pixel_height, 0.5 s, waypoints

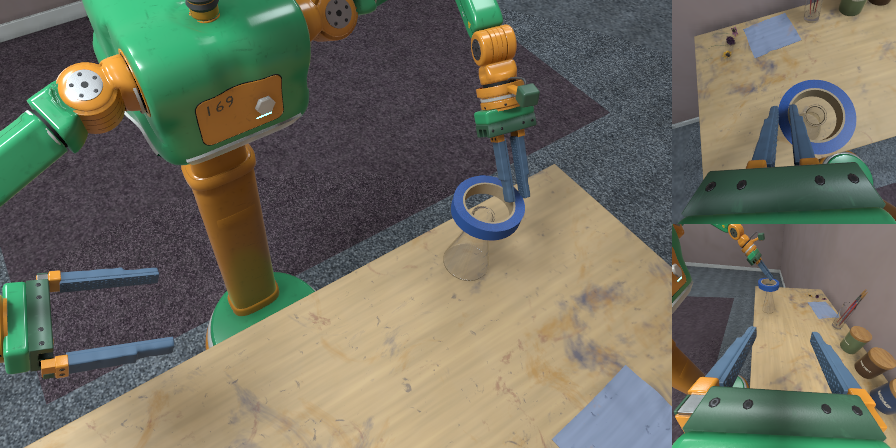R -197 523 258, 87 37 33, 36 -3 -93, 80. L 288 660 532, 23 74 -63, -94 1 -33, 15. Camera 840, 0 81 58, 100 0 0

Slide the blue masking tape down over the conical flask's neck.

R153309316500500500500 L504221103500500501485
